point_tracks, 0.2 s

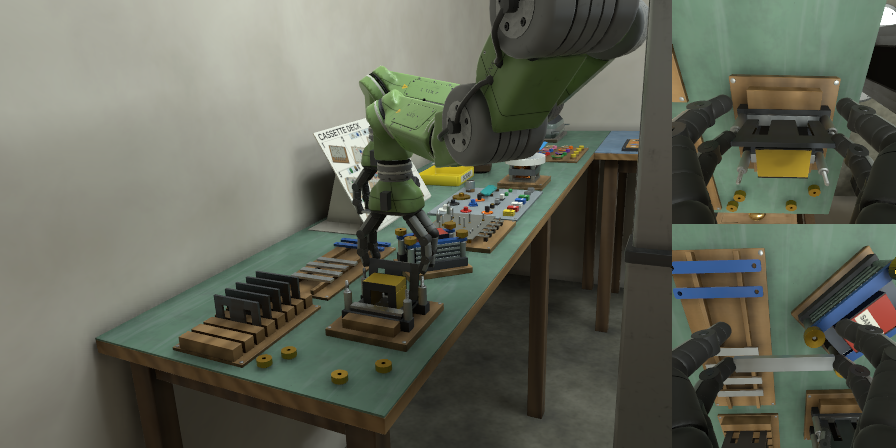R 110 -35 1282, 7 96 28, 86 8 -50, 90, tips 18 -53 146, 18 53 146, -18 54 147, -18 -54 147. L 112 64 1062, 7 96 28, 86 9 -50, 90, tips 18 53 147, 18 -53 147, -18 -54 147, -18 54 146. Base. Camera 464, -7 -96 -28
0: (383.0, 152.1, 1.249)
1: (363.1, 205.3, 1.310)
2: (409.2, 208.7, 1.255)
3: (0.018, -0.053, 0.146)
4: (0.018, 0.053, 0.146)
5: (-0.018, 0.054, 0.147)
6: (-0.018, -0.054, 0.147)
10: (394.8, 193.6, 1.028)
11: (426.1, 262.3, 1.034)
12: (370.0, 255.2, 1.089)
13: (0.018, 0.053, 0.147)
14: (0.018, -0.053, 0.147)
15: (-0.018, -0.054, 0.147)
16: (-0.018, 0.054, 0.146)
base: (0.000, 0.000, 0.000)

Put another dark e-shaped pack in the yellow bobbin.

0: (382.9, 152.1, 1.249)
1: (363.0, 205.2, 1.310)
2: (409.2, 208.6, 1.256)
3: (0.018, -0.053, 0.147)
5: (-0.018, 0.044, 0.147)
6: (-0.018, -0.045, 0.147)
10: (399.0, 196.1, 1.044)
11: (429.9, 263.8, 1.050)
12: (374.1, 256.6, 1.105)
13: (0.018, 0.054, 0.147)
15: (-0.018, -0.042, 0.147)
16: (-0.018, 0.042, 0.147)
